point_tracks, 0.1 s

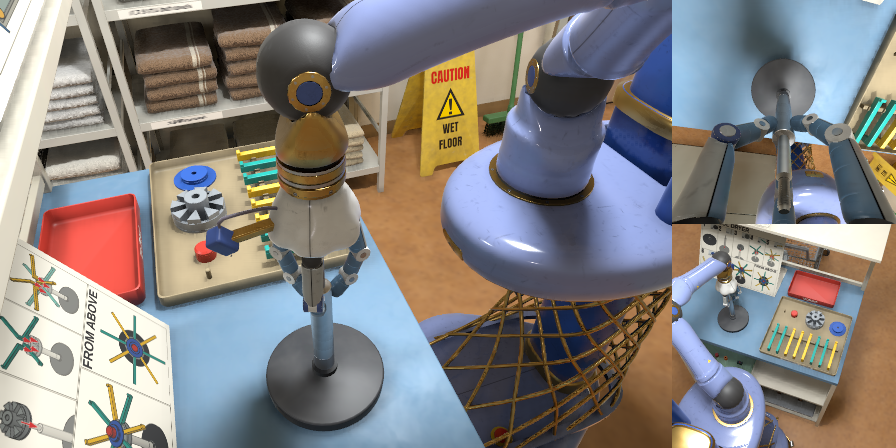R -18 73 556, 2 75 66, 5 -66 75, 19, tips 0 -17 147, 15 8 146, -16 9 146. Base. Camera 585, -2 -75 -66
0: (312.8, 204.6, 0.476)
1: (316.6, 304.8, 0.541)
2: (319.4, 277.0, 0.571)
3: (0.000, -0.017, 0.147)
4: (0.015, 0.008, 0.146)
5: (-0.016, 0.009, 0.146)
base: (0.000, 0.000, 0.000)

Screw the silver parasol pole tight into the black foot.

0: (312.5, 203.3, 0.477)
1: (317.8, 303.8, 0.541)
2: (317.8, 275.7, 0.571)
3: (0.000, -0.018, 0.147)
4: (0.016, 0.008, 0.146)
5: (-0.017, 0.010, 0.146)
